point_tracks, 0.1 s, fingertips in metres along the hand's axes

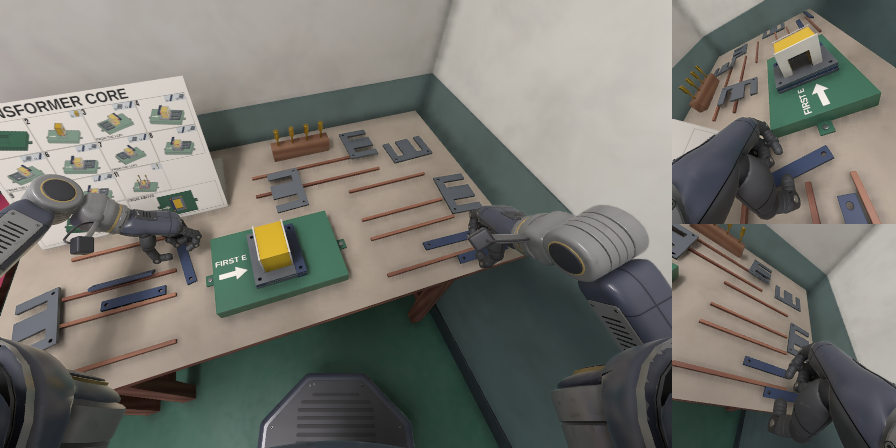R 271 45 553, 0 57 82, 0 -82 57, 16, tips 17 25 107, 17 69 108, 6 43 74, -10 40 66, -22 39 59. L -349 70 643, 9 71 70, -87 40 -30, 16, tips 17 -25 107, 17 -69 107, 7 -44 74, -10 -40 66, -21 -39 59. Base. Head 0 55. Camera 593, 0 -57 -82
0: (504.7, 208.8, 0.455)
1: (476.9, 254.5, 0.543)
2: (471.8, 238.5, 0.564)
3 thumb: (0.017, 0.025, 0.107)
4 index: (0.017, 0.069, 0.108)
5 middle: (0.006, 0.043, 0.074)
6 ring: (-0.010, 0.040, 0.066)
7 little: (-0.022, 0.039, 0.059)
10: (151.9, 215.3, 0.559)
11: (172.1, 257.6, 0.637)
12: (188.7, 250.6, 0.648)
13 thumb: (0.017, -0.025, 0.107)
14 index: (0.017, -0.069, 0.107)
15 middle: (0.007, -0.044, 0.074)
16 ring: (-0.010, -0.040, 0.066)
17 little: (-0.021, -0.039, 0.059)
base: (0.000, 0.000, 0.000)
head: (-0.001, 0.961)

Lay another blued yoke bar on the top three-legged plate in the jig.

0: (504.6, 208.7, 0.455)
1: (476.9, 254.6, 0.543)
2: (471.7, 238.3, 0.564)
10: (156.5, 220.4, 0.574)
11: (175.8, 261.1, 0.652)
12: (191.9, 254.2, 0.663)
16 ring: (-0.010, -0.040, 0.067)
